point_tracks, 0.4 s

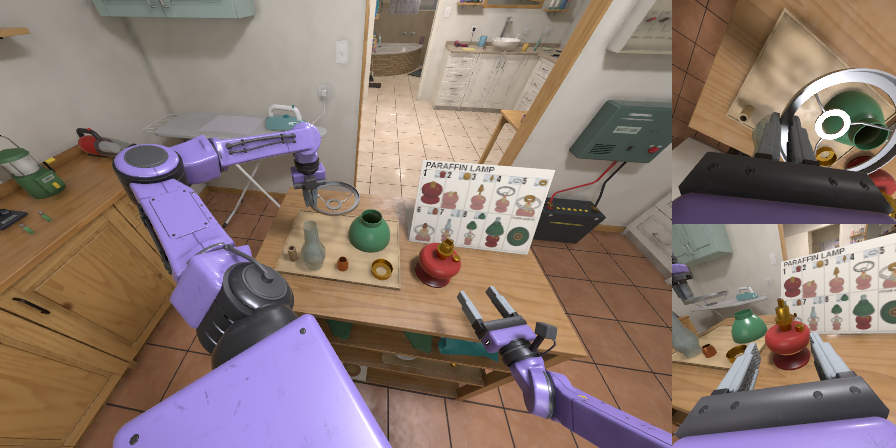R 357 180 587, -16 -65 74, 99 -12 12, 70. L -81 -74 754, 0 69 72, 96 -19 18, 14. Base. Head 57 46. Camera 687, 0 -70 -72
0: (511.0, 343.7, 0.497)
1: (459.9, 297.3, 0.581)
2: (492.6, 291.8, 0.592)
10: (306.7, 168.2, 0.667)
11: (315.1, 199.2, 0.757)
12: (304.6, 201.0, 0.751)
base: (0.000, 0.000, 0.000)
head: (0.988, 0.801)

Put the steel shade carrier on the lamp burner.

0: (511.1, 343.7, 0.497)
1: (459.9, 297.3, 0.581)
2: (492.7, 291.8, 0.592)
10: (327.5, 145.7, 0.580)
11: (331.6, 184.0, 0.669)
12: (325.2, 185.7, 0.664)
base: (0.000, 0.000, 0.001)
